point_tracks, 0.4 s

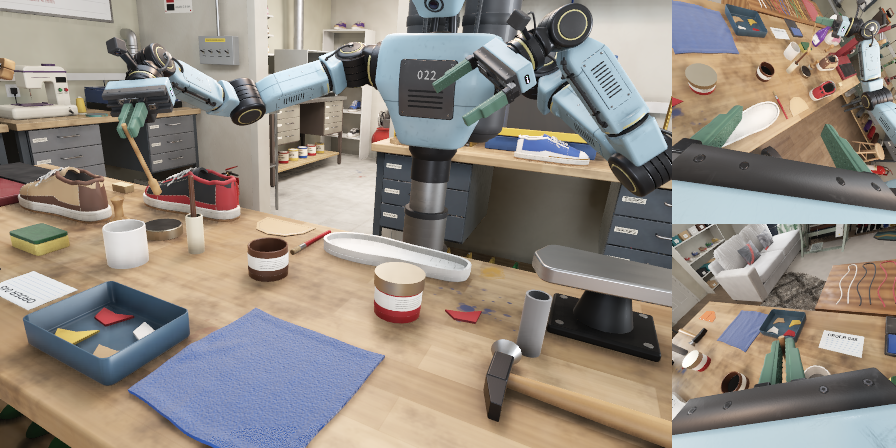R -354 -162 762, 8 75 -66, -100 9 -2, 7. L 210 -219 791, -83 53 19, -27 -67 69, 110. Camera 359, 3 -94 -33
0: (141.7, 89.3, 0.840)
1: (135.1, 127.5, 0.762)
2: (119.4, 128.8, 0.761)
10: (515.0, 59.0, 0.768)
11: (438.0, 82.7, 0.836)
12: (471.3, 118.2, 0.746)

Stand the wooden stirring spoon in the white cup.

0: (122.6, 107.2, 0.825)
1: (107.7, 133.7, 0.728)
2: (94.7, 133.6, 0.726)
